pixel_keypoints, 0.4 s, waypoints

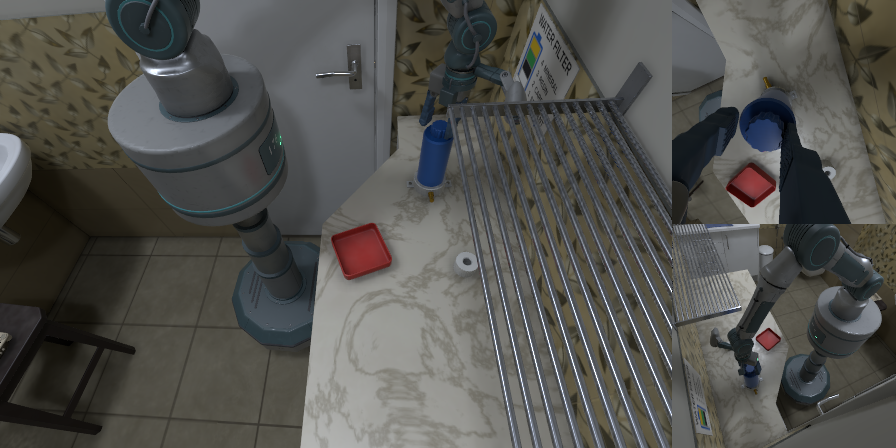R 273 -226 824, 11 56 82, 73 52 -45, 55. Camera 798, -10 -56 -83

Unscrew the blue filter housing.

R620296500604356489617365511
